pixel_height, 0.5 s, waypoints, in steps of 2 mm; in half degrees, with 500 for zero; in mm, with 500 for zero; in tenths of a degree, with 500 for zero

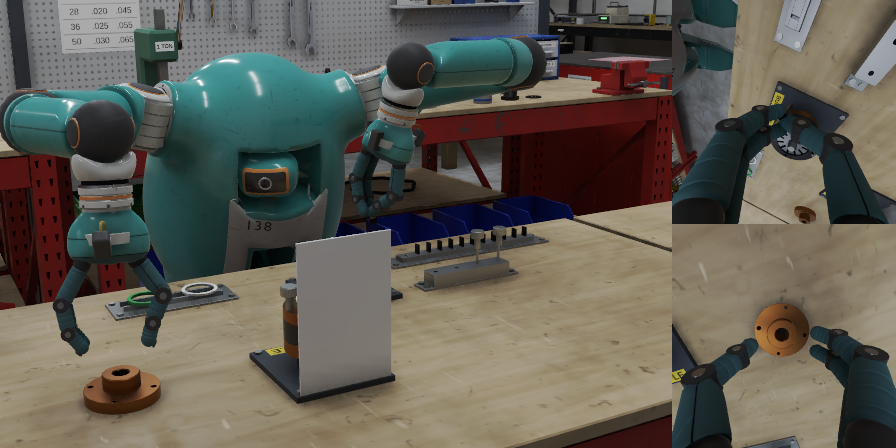R -261 383 963, 2 99 -15, -98 -1 -20, 58, tips 0 -38 145, 12 37 146, -12 37 146. L 50 341 1385, -25 96 12, 68 27 -69, 0, tips 0 4 144, 12 -6 146, -12 -3 145. Base. Camera 1320, 0 26 97, 100 2 0

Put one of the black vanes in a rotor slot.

R114335469500500500501t500500500i500499500m500500500 L341215493504395500501t500491496i500508497m500504498 B500500500
